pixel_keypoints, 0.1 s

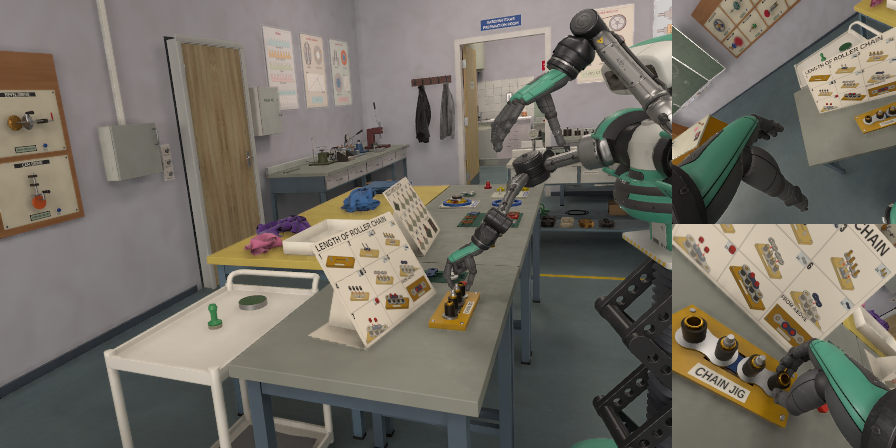R 365 183 1502, 8 98 19, -91 -1 42, 20, tips 15 30 124, 23 66 125, 6 65 124, -10 43 56, -22 42 51. L 377 -159 1004, 9 97 21, 98 -5 -18, 96, tips 15 12 123, 21 -106 124, 4 -106 125, -13 -107 122, -28 -104 102. Base. Camera 584, -9 -97 -22

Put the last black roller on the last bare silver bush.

R622533501627592503619592499t501508498i500495499m500496499r500499500l500500500 L690283500 B500500500
